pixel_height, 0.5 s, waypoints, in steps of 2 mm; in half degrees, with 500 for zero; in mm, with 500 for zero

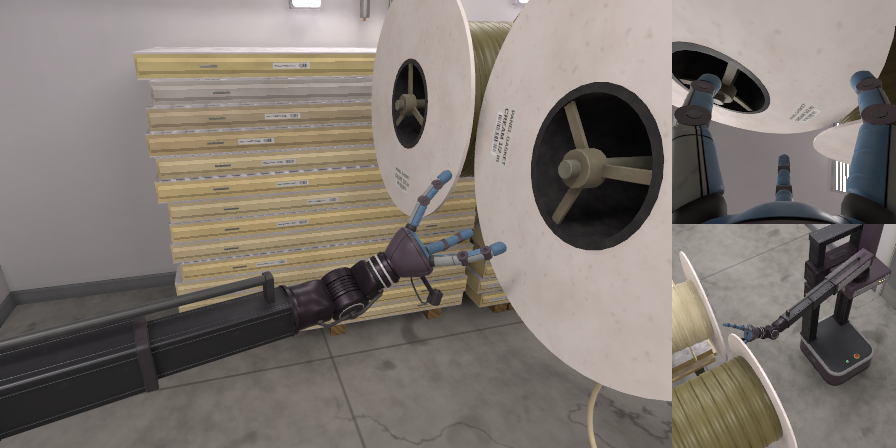R 224 277 621, 85 -51 16, -27 -17 95, 142, tips 0 -82 147, 75 41 145, -71 41 147. Camera 1633, 0 42 91, 100 -1 0

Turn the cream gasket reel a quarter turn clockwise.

R420222678500500500500t500500500i497500501
